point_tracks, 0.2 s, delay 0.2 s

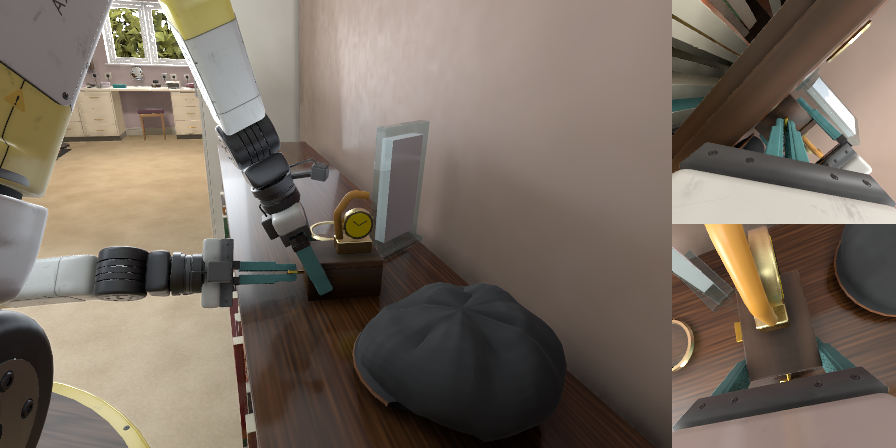R -30 84 691, 39 81 43, 18 39 -90, 90. L -84 86 681, 95 3 31, -3 -98 19, 6. Camera 384, 3 -92 -39
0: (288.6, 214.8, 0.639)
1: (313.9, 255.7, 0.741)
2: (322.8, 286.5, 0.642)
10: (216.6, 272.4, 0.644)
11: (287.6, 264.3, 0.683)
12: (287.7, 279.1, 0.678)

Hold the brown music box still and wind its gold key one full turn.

0: (288.3, 214.9, 0.640)
1: (314.6, 257.1, 0.736)
2: (322.1, 285.0, 0.645)
10: (217.5, 271.6, 0.642)
11: (287.5, 268.9, 0.689)
12: (289.3, 275.6, 0.672)
